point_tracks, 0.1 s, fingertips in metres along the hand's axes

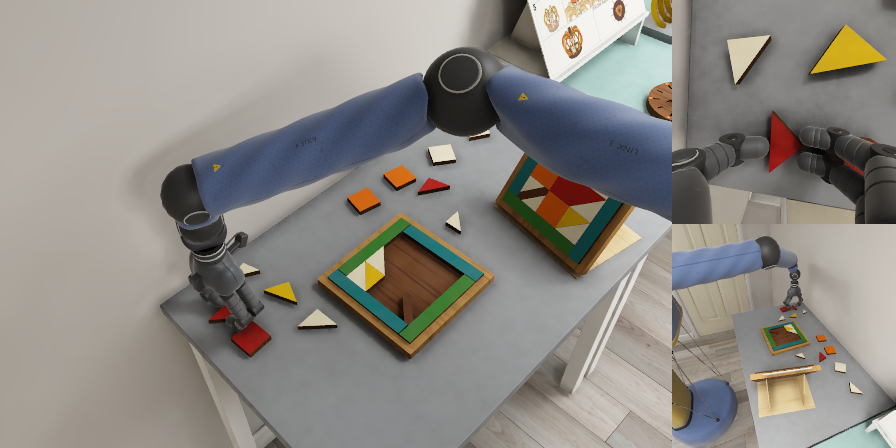R -209 169 1258, 5 67 74, 78 44 -45, 30, tips 0 -27 158, 15 26 160, -15 25 160. Base. Camera 1045, -6 -67 -74
0: (215.5, 272.2, 1.169)
1: (218.2, 303.7, 1.269)
2: (236.5, 316.7, 1.246)
3 thumb: (0.000, -0.027, 0.158)
4 index: (0.015, 0.026, 0.160)
5 middle: (-0.015, 0.025, 0.160)
base: (0.000, 0.000, 0.000)

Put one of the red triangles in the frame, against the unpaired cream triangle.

0: (215.5, 272.3, 1.168)
1: (218.5, 304.0, 1.268)
2: (236.2, 316.5, 1.246)
3 thumb: (0.000, -0.025, 0.159)
4 index: (0.015, 0.023, 0.161)
5 middle: (-0.015, 0.023, 0.161)
